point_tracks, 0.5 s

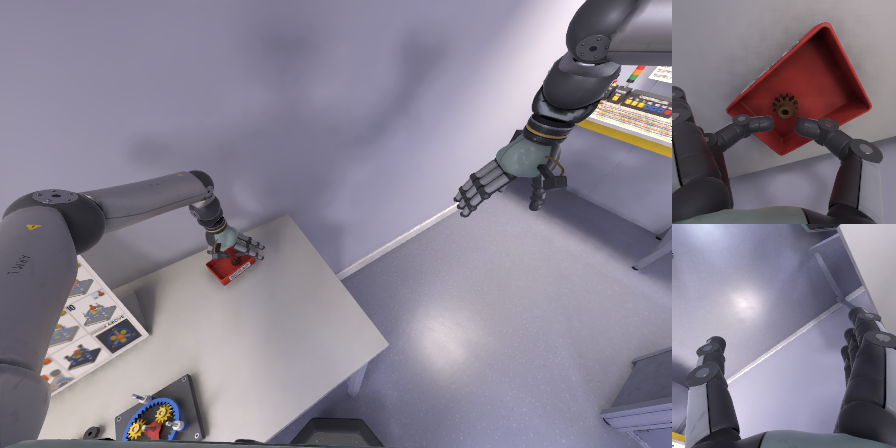R 337 -42 517, 0 68 73, -100 -2 2, 126, tips 0 -75 145, 23 74 147, 0 74 147, -23 74 147. L -350 110 854, 3 68 73, -100 9 -4, 20, tips 0 20 129, 23 -98 133, 0 -17 130, -23 -95 135. Base. Camera 745, 0 -68 -73
0: (531.6, 150.4, 0.429)
1: (534.2, 203.1, 0.515)
2: (462.6, 202.0, 0.518)
3: (0.000, -0.075, 0.145)
4: (0.023, 0.074, 0.147)
5: (0.000, 0.074, 0.147)
6: (-0.023, 0.074, 0.147)
10: (219.3, 232.3, 0.766)
11: (226.4, 255.8, 0.853)
12: (238.2, 254.7, 0.855)
13: (0.000, 0.020, 0.129)
14: (0.023, -0.098, 0.133)
15: (0.000, -0.017, 0.130)
16: (-0.023, -0.095, 0.135)
base: (0.000, 0.000, 0.000)

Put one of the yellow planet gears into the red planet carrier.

0: (531.6, 150.4, 0.428)
1: (534.2, 203.2, 0.515)
2: (462.5, 202.1, 0.517)
10: (203.7, 235.1, 0.701)
11: (213.7, 258.8, 0.792)
12: (224.8, 261.3, 0.784)
14: (0.023, -0.103, 0.129)
15: (0.000, -0.018, 0.130)
16: (-0.023, -0.102, 0.130)
